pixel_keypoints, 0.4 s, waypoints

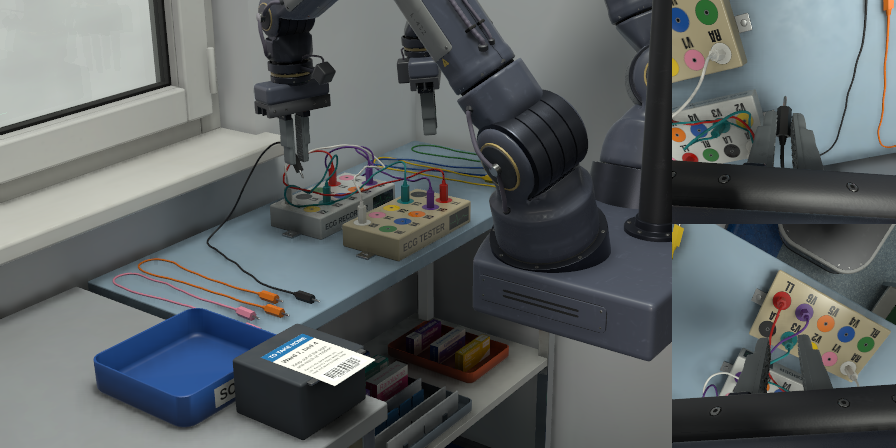R 157 -165 1866, 11 93 35, -12 36 -92, 25. L -63 -109 1774, 5 94 34, -84 23 -50, 13. Base. Camera 707, -3 -93 -36

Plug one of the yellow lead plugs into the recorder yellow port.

R609245555640335541632345544 L474282536459370560470367555 B500500500
